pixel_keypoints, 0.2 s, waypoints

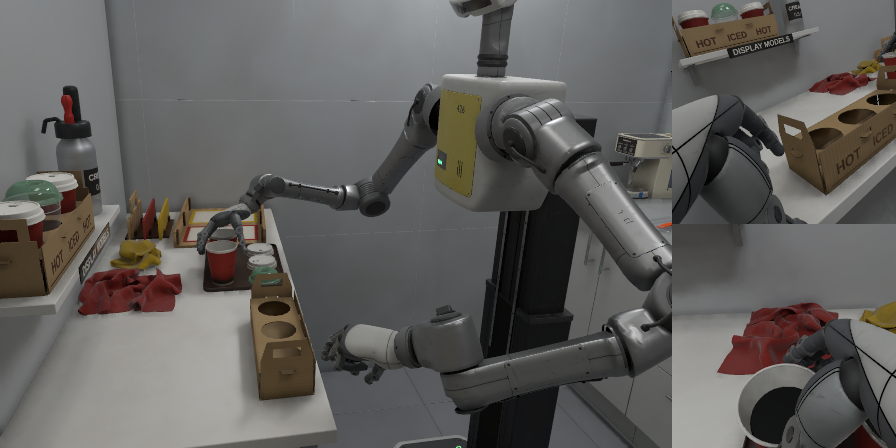R -324 70 1508, 0 93 -37, -100 -1 -3, 104, tips 9 -10 133, 25 113 134, 6 113 135, -11 113 131. L 23 256 955, -29 66 69, 91 42 -2, 47, tips 12 -8 134, 16 -94 136, 6 -47 81, -11 -36 72. Base. Camera 1505, 2 -95 -31

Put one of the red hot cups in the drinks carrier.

R390478500406535500367535500t501508501i500491501m500494500r500494500 L534658500527719500496698500t500499500i500501500m500501499r500500500 B500500500
